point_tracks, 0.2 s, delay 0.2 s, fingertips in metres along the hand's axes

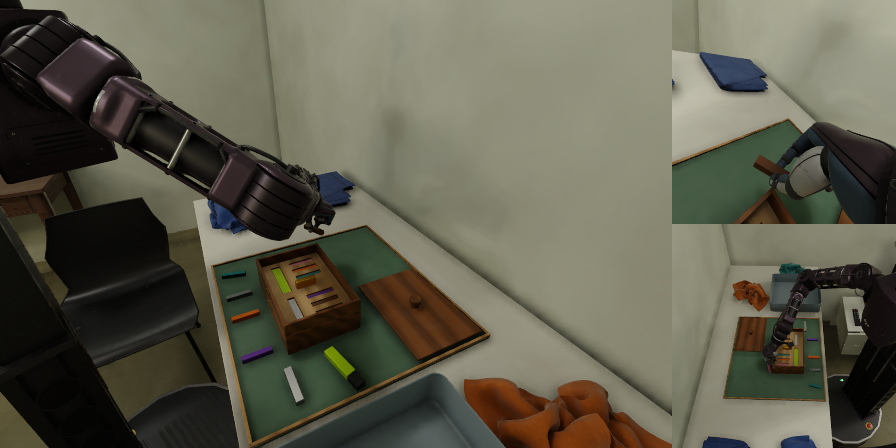R -59 9 873, -18 76 62, 64 -39 66, 1, tips 13 29 104, 13 49 105, 5 38 52, -9 35 48, -18 34 43. Base. Camera 573, -3 -87 -49
0: (319.5, 189.1, 0.799)
1: (310.1, 227.8, 0.866)
2: (315.6, 224.6, 0.880)
3 thumb: (0.013, 0.029, 0.104)
4 index: (0.013, 0.049, 0.105)
5 middle: (0.005, 0.038, 0.052)
6 ring: (-0.009, 0.035, 0.048)
7 little: (-0.018, 0.034, 0.043)
base: (0.000, 0.000, 0.000)

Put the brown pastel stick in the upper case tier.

0: (324.8, 196.8, 0.759)
1: (313.4, 238.8, 0.818)
2: (316.8, 234.9, 0.834)
3 thumb: (0.014, 0.042, 0.100)
4 index: (0.016, 0.036, 0.100)
7 little: (-0.018, 0.035, 0.043)
